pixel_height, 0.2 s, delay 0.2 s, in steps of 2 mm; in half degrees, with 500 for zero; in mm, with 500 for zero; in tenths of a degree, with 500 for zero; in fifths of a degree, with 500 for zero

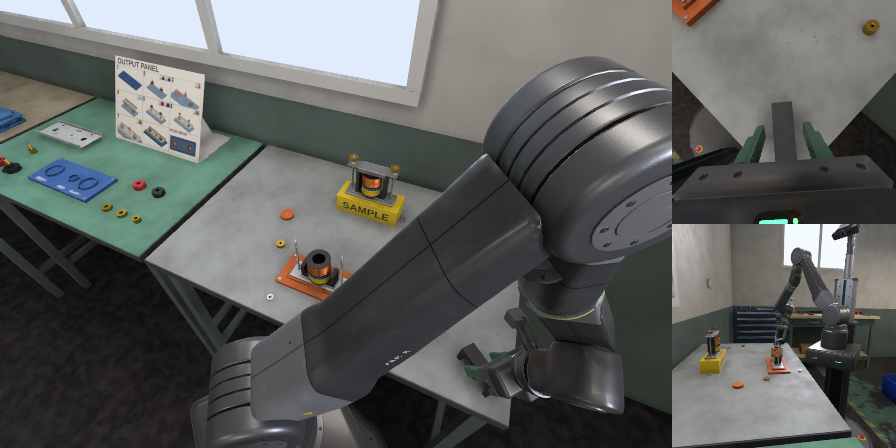R 291 658 237, -18 90 41, 92 0 40, 54. Base. Head -27 47. Camera 1508, 0 73 69, 100 0 0

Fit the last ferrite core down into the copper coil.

R483363425499500500460 B500500500 E501500
